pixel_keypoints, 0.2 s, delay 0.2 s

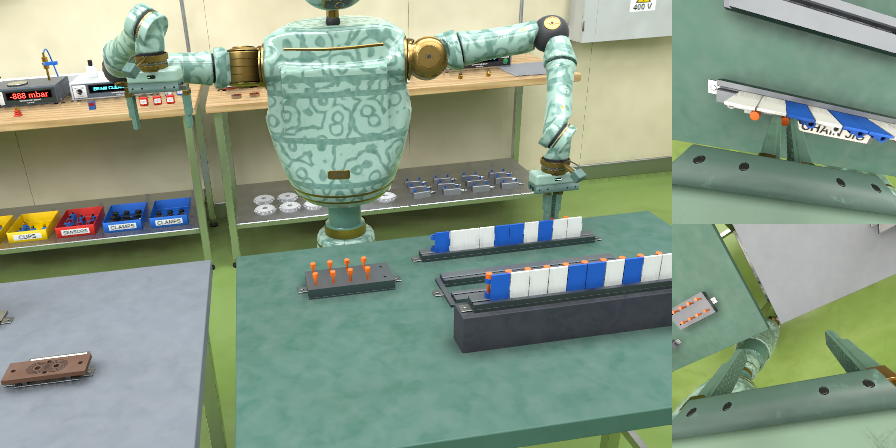R -387 -226 1423, 6 91 41, -100 3 8, 110. L 541 -19 1604, 5 92 39, -99 10 -10, 10. Camera 1590, -6 -91 -41

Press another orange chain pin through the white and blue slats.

R319267499357346499300350499 L716419500703488500721485501
